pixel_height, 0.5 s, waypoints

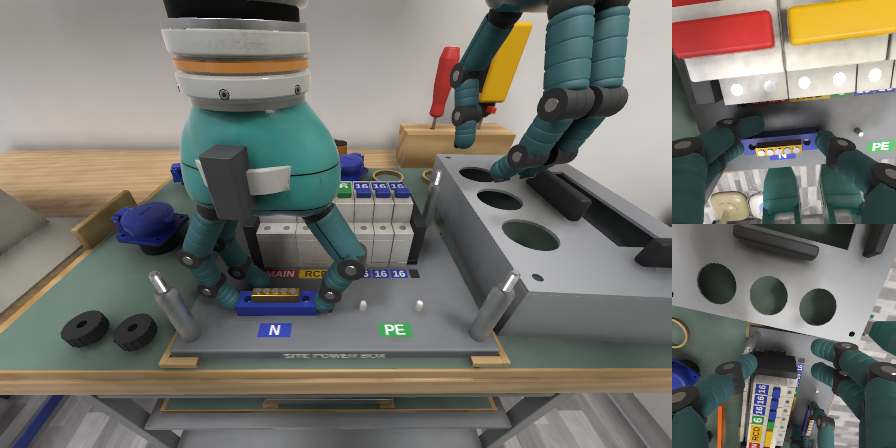R 129 75 209, 0 100 0, 21 0 -98, 46, tips 0 -32 145, 12 31 146, -12 31 147. L -44 172 136, -2 100 -1, 99 1 -16, 51, tips 0 35 145, 12 -25 145, -12 -42 147. Base. Head 0 37. Camera 214, 0 60 80, 100 0 0

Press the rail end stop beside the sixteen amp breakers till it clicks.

R489143139500501500501t500499500i500501500m500501500 L282289042500500500517t500510500i500486501m500490500 B500500500 E500499
